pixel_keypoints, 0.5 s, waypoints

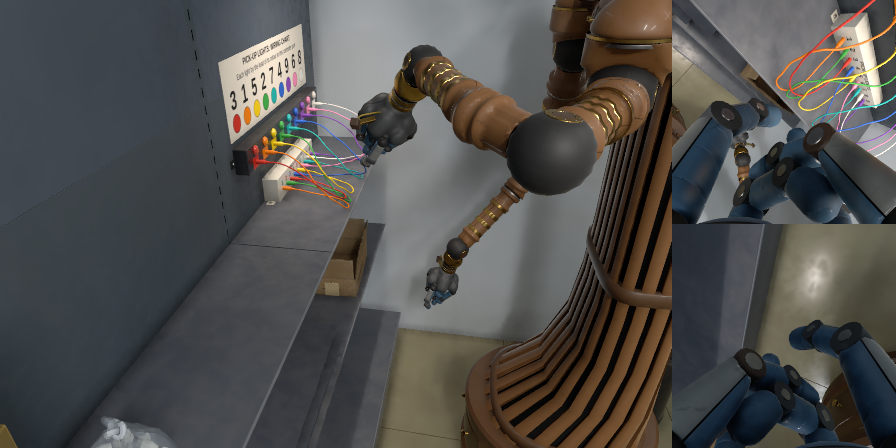R 384 318 2002, -24 81 54, 70 53 -48, 0, tips 0 28 137, 20 1 179, 0 -24 92, -20 0 178. L 75 -169 1207, -35 50 79, -92 -36 -17, 0, tips 0 -27 136, 17 0 179, 0 25 91, -18 0 179. Base. Camera 1641, -5 -88 -48

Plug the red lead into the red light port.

done
